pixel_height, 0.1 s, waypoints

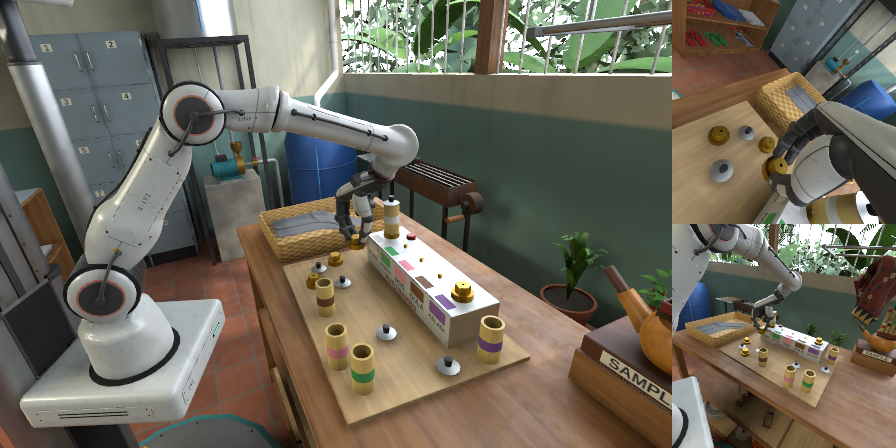R 23 436 874, 1 100 0, -63 0 78, 23, tips 22 43 176, 33 87 178, 9 87 177, -14 59 81, -31 59 73. Base. Camera 568, -3 42 91, 100 7 0

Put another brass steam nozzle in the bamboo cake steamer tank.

R370226162499500500486t501513497i499494498m500494498r499502498l500500500 B500500500
